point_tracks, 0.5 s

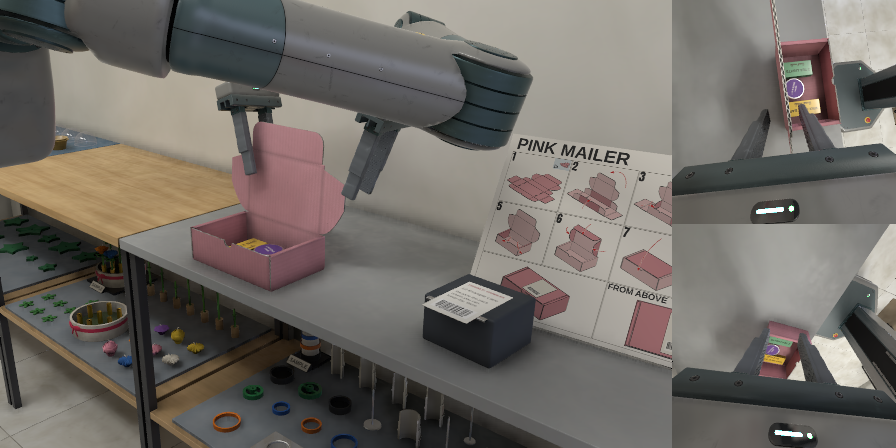R 38 -60 1121, -34 85 40, -49 21 -85, 49. L -145 -110 1310, 18 98 -2, -65 10 -75, 49. Base. Camera 492, 1 -94 -33
0: (384.2, 121.7, 1.073)
1: (367.2, 183.7, 1.151)
2: (348.1, 190.3, 1.092)
10: (249.9, 106.7, 1.313)
11: (247.4, 167.4, 1.284)
12: (273.6, 166.1, 1.336)
base: (0.000, 0.000, 0.000)

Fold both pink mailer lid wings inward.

0: (391.0, 137.6, 1.158)
1: (374.9, 193.7, 1.237)
2: (351.4, 196.7, 1.185)
10: (262.0, 109.6, 1.292)
11: (259.8, 171.3, 1.264)
12: (285.9, 169.8, 1.316)
